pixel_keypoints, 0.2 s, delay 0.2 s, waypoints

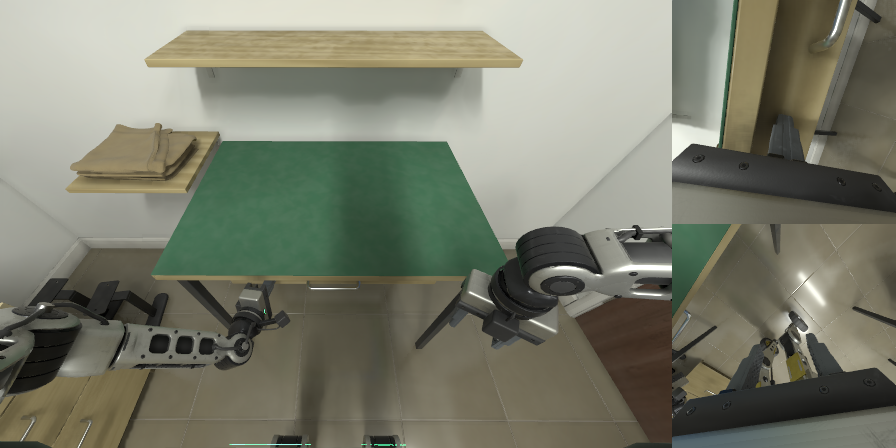R 242 183 430, 0 68 73, 85 38 -35, 60. L -174 149 680, 17 -53 83, 0 84 54, 0. Base. Head 0 50. Camera 1349, 0 -64 -77

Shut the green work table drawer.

R673607505614637504662674504 L413641479433589483432582483 B500500500
